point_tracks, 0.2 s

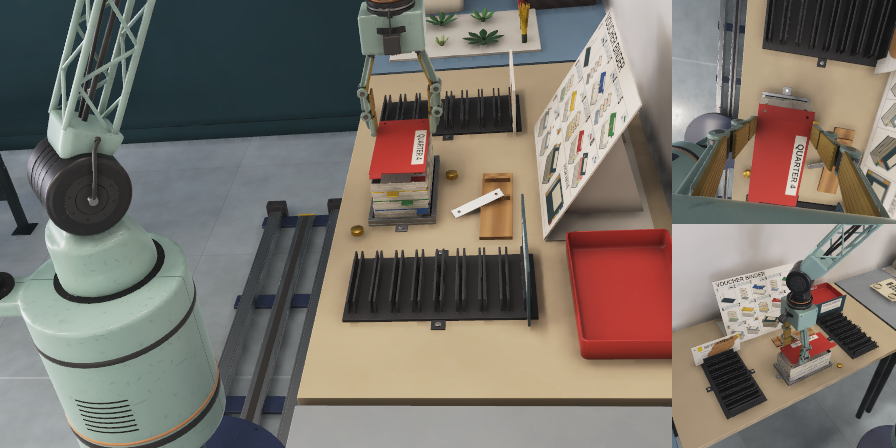R 133 -203 1723, 13 83 55, 98 -4 -17, 104. Camera 942, -13 -82 -56
0: (396.2, 65.5, 1.657)
1: (371.1, 123.2, 1.734)
2: (433.1, 119.2, 1.713)

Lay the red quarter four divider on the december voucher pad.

0: (396.5, 66.0, 1.667)
1: (374.5, 123.1, 1.743)
2: (430.3, 119.3, 1.724)
